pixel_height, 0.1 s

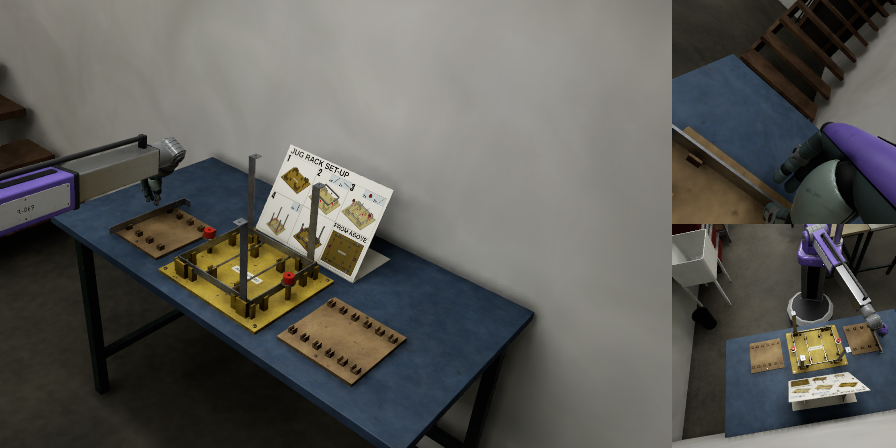R -503 1027 1823, 5 100 -1, -75 4 66, 20, tips 15 30 122, 21 65 123, 4 65 123, -13 66 119, -28 70 108. Base. Camera 1105, 4 50 86, 100 -9 0

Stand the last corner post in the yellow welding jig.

R151201064500496506499t500500500i500501500r500499500l500499500 B500500500
